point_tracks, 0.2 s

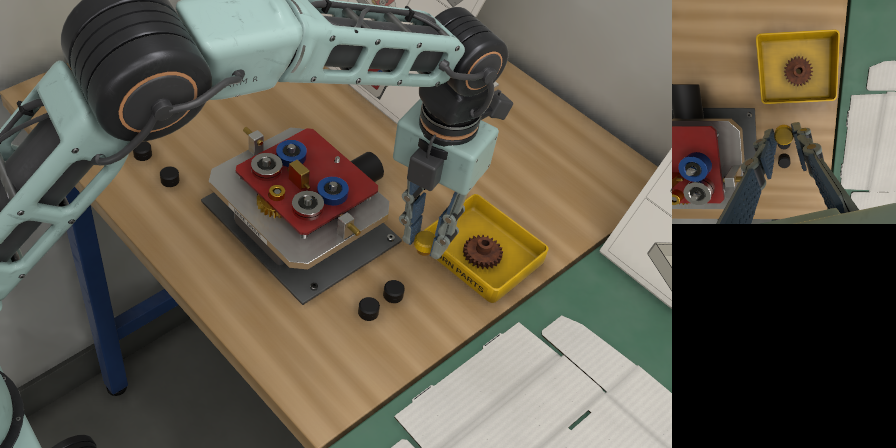R 111 12 1126, -5 65 76, 83 46 -33, 26. Base. Camera 939, 6 -65 -75
0: (439.7, 163.9, 1.035)
1: (409.9, 224.0, 1.134)
2: (442.5, 241.5, 1.118)
base: (0.000, 0.000, 0.000)

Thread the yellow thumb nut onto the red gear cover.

0: (438.7, 135.5, 1.012)
1: (409.8, 205.2, 1.105)
2: (439.1, 210.4, 1.102)
